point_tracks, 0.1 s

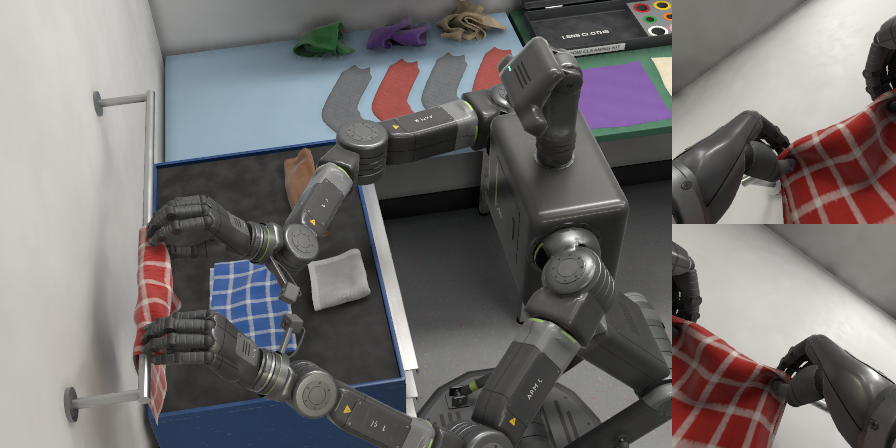R -261 29 1283, -96 24 -16, -6 -70 -72, 10, tips 16 33 124, 21 58 124, 4 59 124, -13 57 122, -27 58 109. L -239 150 1163, -100 2 5, 5 70 72, 10, tips 15 -31 125, 21 -56 126, 3 -57 127, -13 -56 124, -28 -53 109. Base. Camera 2286, -6 -69 -72
0: (237.0, 222.5, 1.302)
1: (159.4, 249.5, 1.294)
2: (155.2, 235.4, 1.272)
3: (0.016, 0.033, 0.124)
4: (0.021, 0.058, 0.124)
5: (0.004, 0.059, 0.124)
6: (-0.013, 0.057, 0.122)
7: (-0.027, 0.058, 0.109)
10: (244.9, 334.3, 1.157)
11: (157.5, 342.4, 1.174)
12: (153.0, 328.6, 1.152)
13: (0.015, -0.031, 0.125)
14: (0.021, -0.056, 0.126)
15: (0.003, -0.057, 0.127)
16: (-0.013, -0.056, 0.124)
17: (-0.028, -0.053, 0.109)
base: (0.000, 0.000, 0.000)

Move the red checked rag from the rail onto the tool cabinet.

0: (237.7, 222.3, 1.302)
1: (159.6, 247.7, 1.292)
2: (156.3, 236.7, 1.275)
3: (0.016, 0.039, 0.123)
6: (-0.012, 0.057, 0.121)
10: (245.2, 335.7, 1.158)
11: (157.3, 341.9, 1.172)
12: (154.2, 332.8, 1.158)
13: (0.016, -0.043, 0.122)
14: (0.021, -0.050, 0.125)
15: (0.004, -0.052, 0.125)
16: (-0.013, -0.051, 0.122)
17: (-0.027, -0.052, 0.109)
